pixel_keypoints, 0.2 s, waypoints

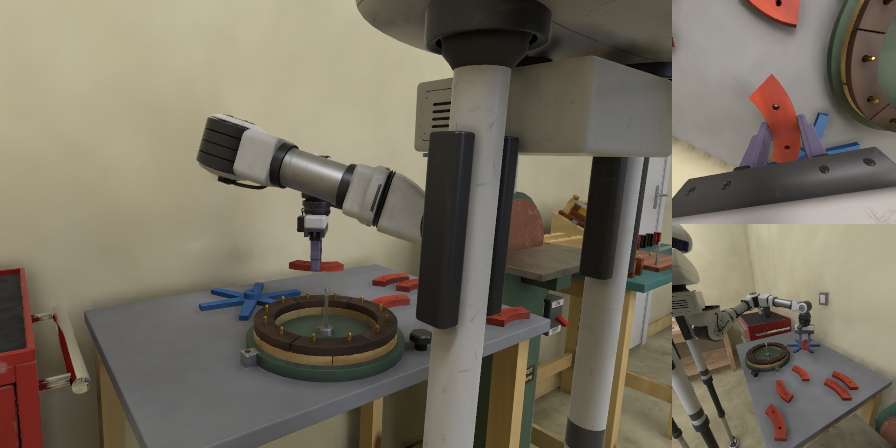R -48 94 1064, -2 99 15, -6 15 -99, 37. Base. Camera 351, 3 -99 -15

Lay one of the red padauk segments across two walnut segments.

R470488440471565424467568458 B500500500
